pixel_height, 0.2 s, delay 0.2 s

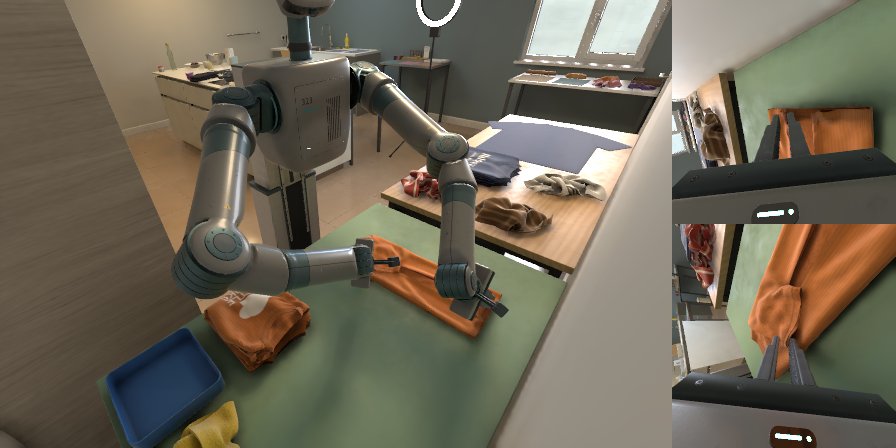R 75 662 725, 17 68 72, -15 73 -66, 18. L 388 666 569, 59 71 39, -47 69 -54, 15. Base. Camera 699, -2 57 82, 100 4 0

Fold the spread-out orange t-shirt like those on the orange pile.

R363259073488492502517 L479285082492511516521 B500500500
